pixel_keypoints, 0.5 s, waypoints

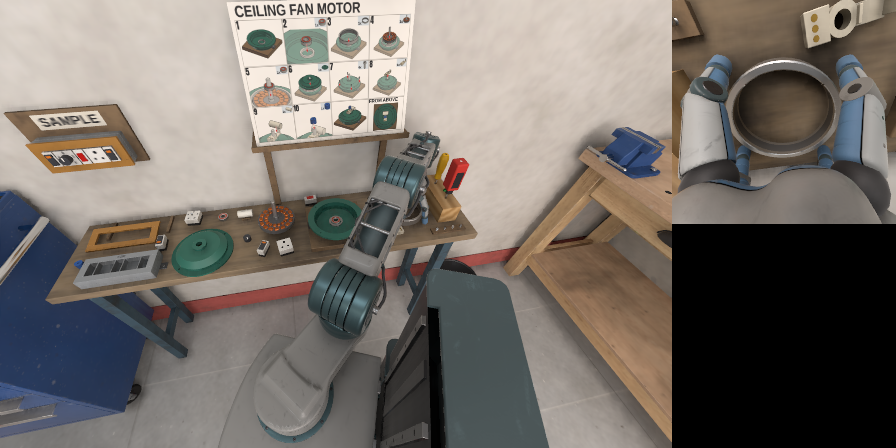R 253 -64 980, -4 65 76, -73 -54 43, 160, tips 0 -93 158, 93 0 158, 0 93 158, -93 0 158. Base. Head -78 48. Camera 706, 0 -67 -74

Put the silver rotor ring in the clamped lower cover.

R574436500584489507550459494t500518501i481500502m500482502r518500502 B500500500 E500500
